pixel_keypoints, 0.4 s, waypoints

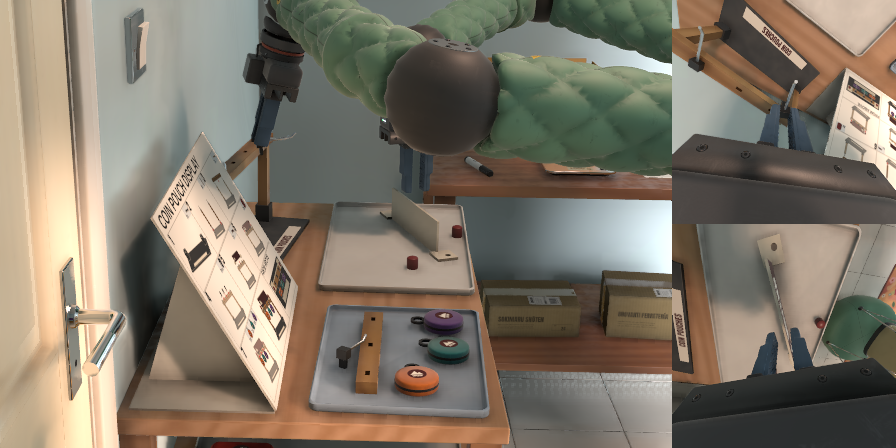R 127 -64 1782, -1 95 32, 94 -10 32, 20. L -109 -130 1635, -25 90 36, 22 42 -88, 13. Camera 611, 1 -95 -33

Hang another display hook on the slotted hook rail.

R581328500 L439240525415354528417348522
